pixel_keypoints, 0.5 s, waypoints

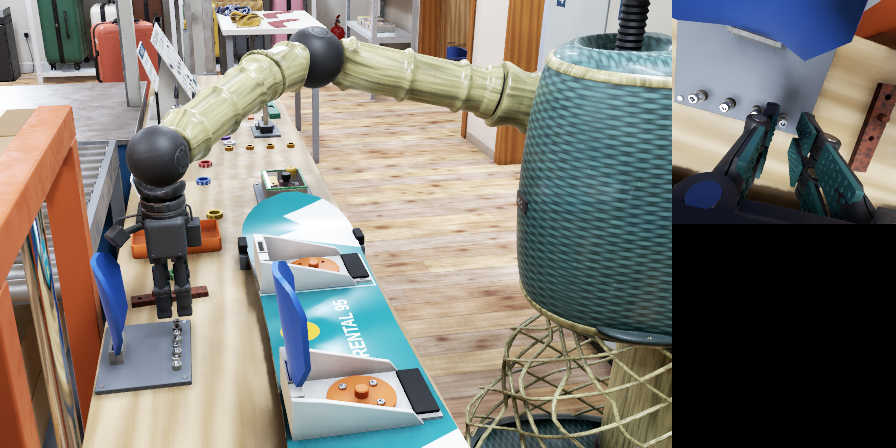R -247 117 1092, 1 92 40, -19 -39 90, 22. Base. Camera 600, 0 -92 -39

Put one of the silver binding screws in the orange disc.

R321525503328641503329621503 B500500500
